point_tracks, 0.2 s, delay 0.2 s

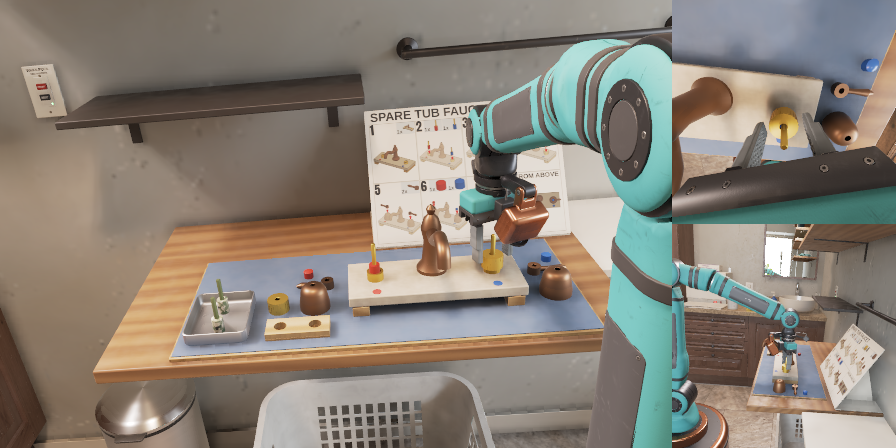R 278 49 1026, 9 90 43, 94 -22 26, 50. Camera 1364, -9 -90 -44
0: (493.6, 188.2, 0.974)
1: (474.2, 255.0, 1.017)
2: (508.5, 245.9, 1.035)

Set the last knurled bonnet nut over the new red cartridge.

0: (489.8, 146.5, 0.941)
1: (473.4, 219.2, 0.977)
2: (501.8, 206.9, 1.010)
